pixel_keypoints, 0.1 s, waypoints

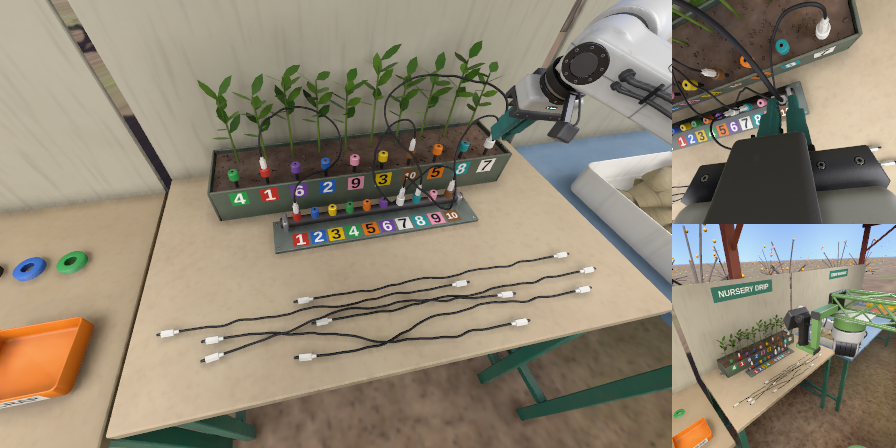R 332 -185 564, -14 24 96, 99 4 13, 11. Base. Head -12 50. Camera 536, 0 -64 -77

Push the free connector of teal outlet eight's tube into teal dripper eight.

R683318643639361622647360618 B500500500 E501500
